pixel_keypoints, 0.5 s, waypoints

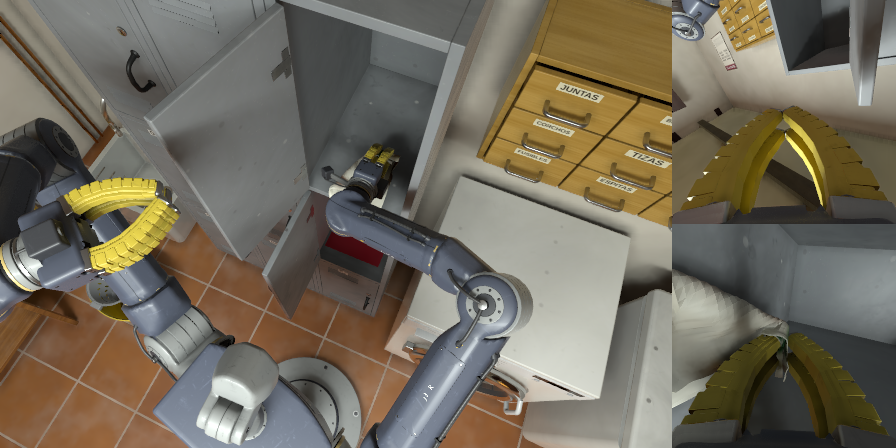R 117 -175 1071, 40 -65 65, 13 -66 -74, 1. L -201 -30 523, 89 -44 14, -46 -86 19, 0. Camera 2229, -1 -39 -92

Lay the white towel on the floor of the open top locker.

R537378583562350568563344573 L236528500328448501336474499
